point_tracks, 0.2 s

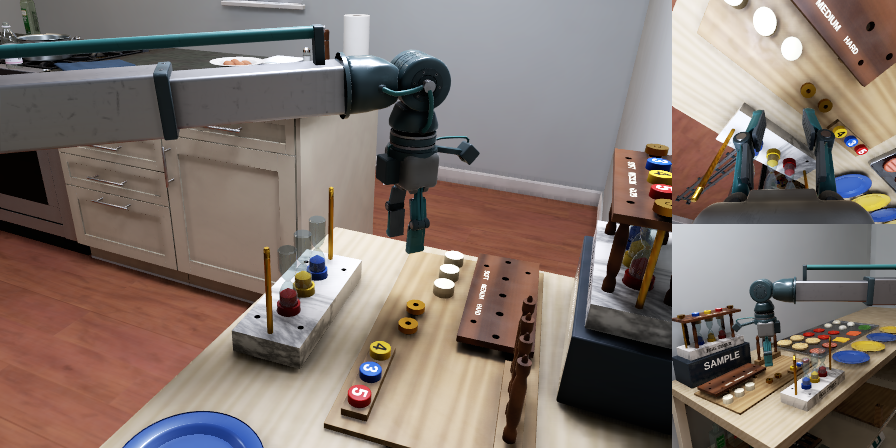R 103 16 829, -2 90 43, 40 40 -83, 46. Base. Camera 488, 1 -90 -43
0: (410.2, 157.1, 0.777)
1: (393.3, 225.1, 0.856)
2: (415.4, 243.6, 0.801)
base: (0.000, 0.000, 0.000)

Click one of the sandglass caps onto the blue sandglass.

0: (440.6, 188.2, 0.807)
1: (422.8, 251.0, 0.887)
2: (444.7, 270.7, 0.831)
